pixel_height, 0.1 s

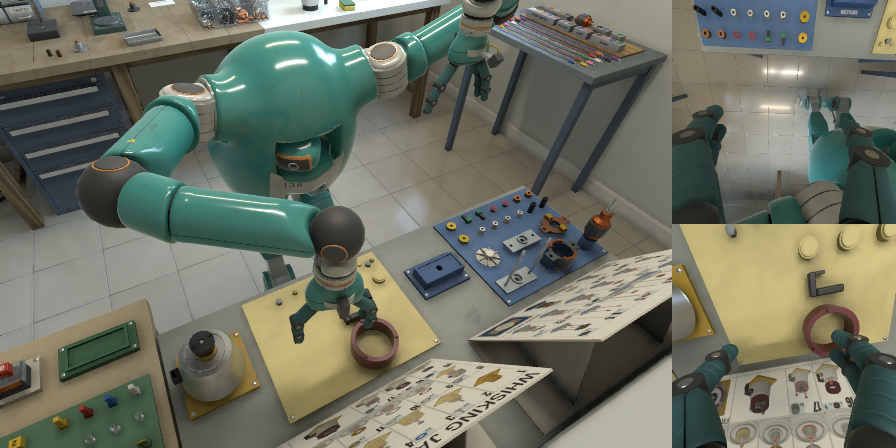R 2 603 335, -1 100 0, 94 1 33, 103, tips 0 -61 145, 12 59 146, -12 60 146. L 273 435 803, 0 100 0, -89 0 -46, 126, tips 0 75 145, 12 -74 147, -12 -74 147. Base. Camera 709, 1 72 69, 100 -1 0

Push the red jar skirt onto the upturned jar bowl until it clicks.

R359325092500514499501t500500500i500500500m500500500 L455099274
